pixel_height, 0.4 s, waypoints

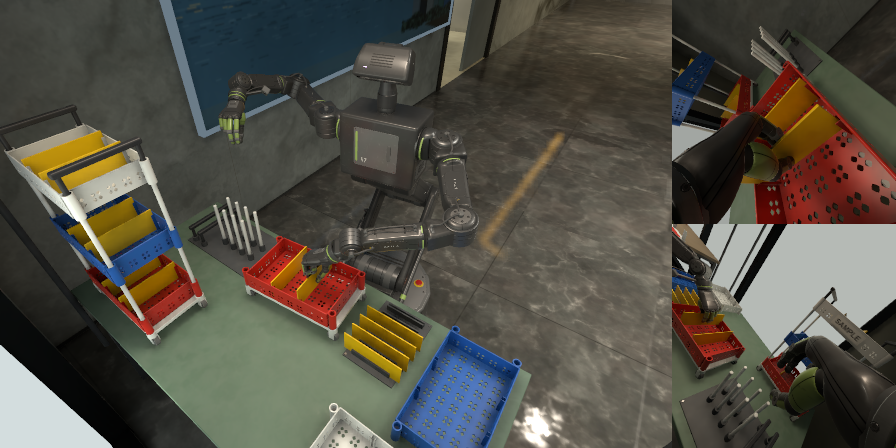R -361 601 1184, -3 92 -39, -7 -39 -92, 34, tips 15 22 124, 23 71 125, 6 72 125, -10 40 66, -21 39 60. L -87 879 782, -16 98 -15, 84 6 -53, 0, tips 15 -37 124, 24 -52 125, 7 -52 125, -10 -43 56, -22 -42 51. Base. Camera 1002, -2 64 76, 100 2 0

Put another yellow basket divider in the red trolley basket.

R237139402500500500501t500500500i500500500m500500500r500500499l500500500 L315282097499500501501t501487495i498506497m499507497r500501500l501501501 B500500500
